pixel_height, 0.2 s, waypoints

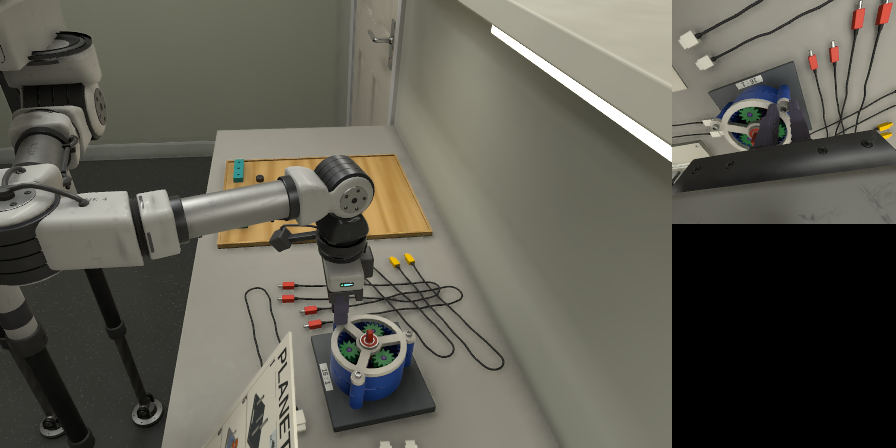R 18 547 524, 1 100 -1, -13 1 99, 15. Base. Camera 641, 1 59 81, 100 -2 0

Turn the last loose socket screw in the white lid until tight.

R339311093501600499485 B500500500
